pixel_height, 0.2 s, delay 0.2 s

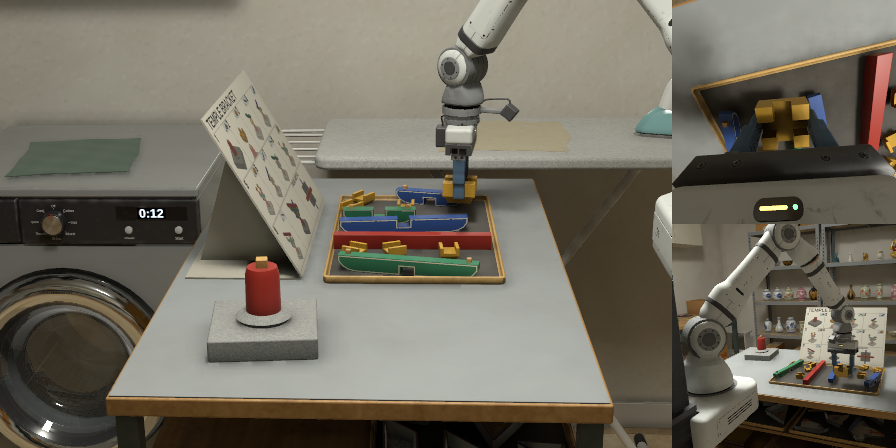R 216 577 1959, 0 100 0, -20 0 -98, 58. Base. Camera 648, -1 31 95, 100 2 0

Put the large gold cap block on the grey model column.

R439177109500497499495 B500500500
